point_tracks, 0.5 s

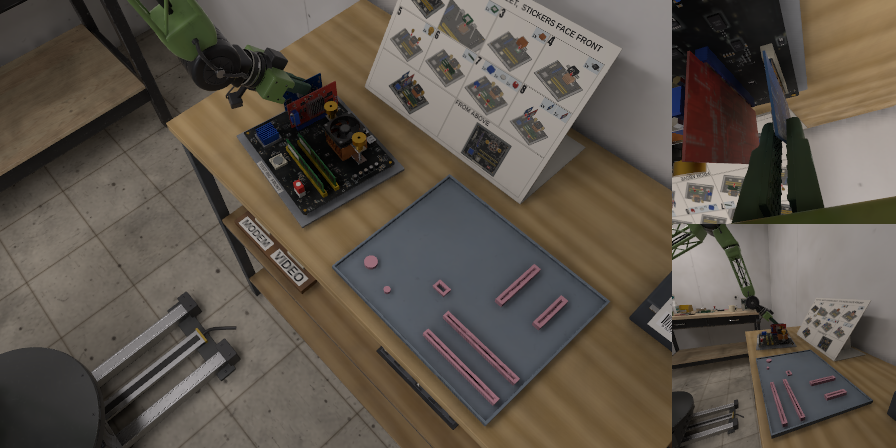R -57 -272 1095, 65 3 76, -53 -69 49, 7. Base. Camera 850, -8 -53 -84
0: (261.1, 72.4, 1.004)
1: (309.8, 90.9, 1.089)
2: (302.9, 83.1, 1.102)
base: (0.000, 0.000, 0.000)

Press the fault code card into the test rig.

0: (262.6, 77.1, 1.015)
1: (309.9, 94.1, 1.101)
2: (304.8, 88.2, 1.111)
